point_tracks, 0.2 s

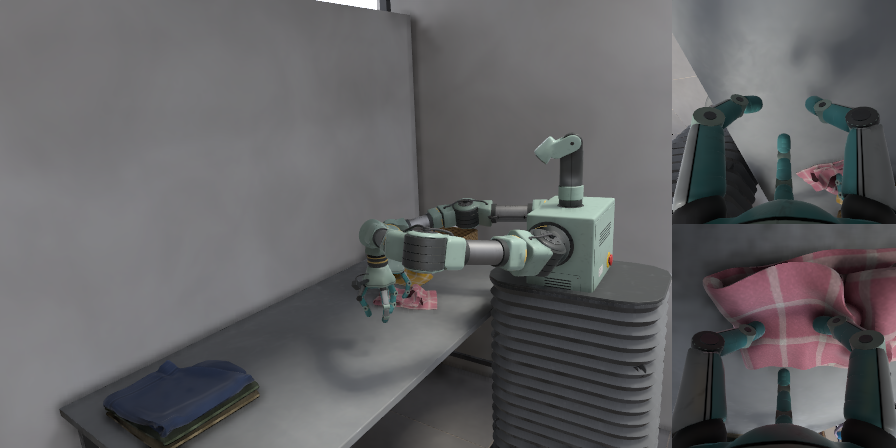R 205 264 1783, 3 99 12, 61 8 -79, 75, tips 0 -33 146, 39 23 146, -50 29 147. L 132 260 1424, 9 97 23, -94 0 33, 56, tips 0 36 147, 31 -18 146, -31 -18 147. Base. Camera 1492, -8 -97 -24
0: (390.5, 262.9, 1.768)
1: (382.2, 292.6, 1.820)
2: (400.3, 297.6, 1.745)
3: (0.000, -0.033, 0.146)
4: (0.039, 0.023, 0.146)
5: (-0.050, 0.029, 0.147)
10: (377.5, 273.2, 1.396)
11: (367.5, 311.2, 1.436)
12: (392.9, 312.7, 1.411)
13: (0.000, 0.036, 0.147)
14: (0.031, -0.018, 0.146)
15: (-0.031, -0.018, 0.147)
base: (0.000, 0.000, 0.000)

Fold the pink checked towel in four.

0: (390.8, 265.3, 1.769)
1: (382.5, 294.9, 1.822)
2: (400.7, 300.0, 1.747)
3: (0.000, -0.034, 0.147)
4: (0.038, 0.022, 0.147)
10: (377.5, 273.2, 1.396)
11: (367.6, 311.2, 1.436)
12: (393.0, 312.6, 1.411)
